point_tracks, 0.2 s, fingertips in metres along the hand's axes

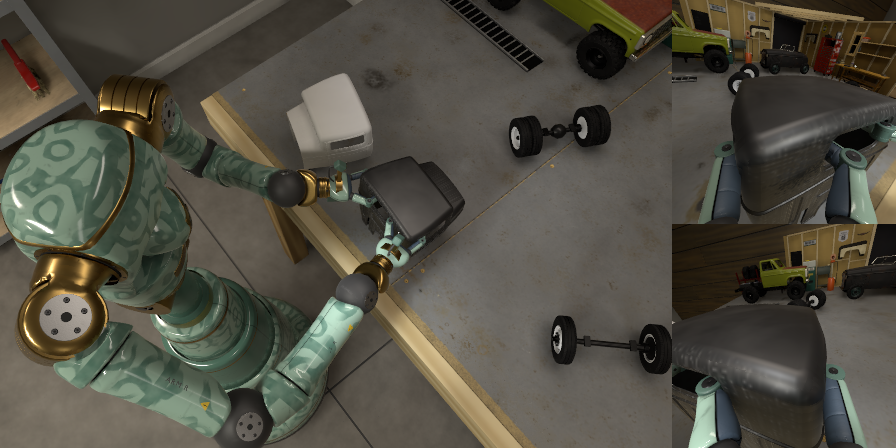R 141 -2 905, 62 -66 42, 78 57 -26, 15, tips 0 -24 96, 0 2 93. L 84 -68 943, 99 -3 9, 8 85 -52, 12, tips 0 15 94, 0 -8 94. Camera 963, -8 -44 -89
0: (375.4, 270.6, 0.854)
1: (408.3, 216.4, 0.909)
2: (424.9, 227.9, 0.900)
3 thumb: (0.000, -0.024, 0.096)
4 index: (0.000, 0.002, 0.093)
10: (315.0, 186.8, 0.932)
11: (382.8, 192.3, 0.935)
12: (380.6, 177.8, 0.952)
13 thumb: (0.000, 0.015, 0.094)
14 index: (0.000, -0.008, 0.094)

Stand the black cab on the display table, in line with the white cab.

0: (370.1, 264.5, 0.879)
1: (404.7, 214.0, 0.934)
2: (414.1, 220.3, 0.928)
3 thumb: (0.000, -0.017, 0.096)
4 index: (0.000, -0.005, 0.090)
10: (309.1, 184.2, 0.956)
11: (374.8, 186.3, 0.963)
12: (373.4, 177.5, 0.973)
13 thumb: (0.000, 0.003, 0.090)
14 index: (0.000, 0.005, 0.089)
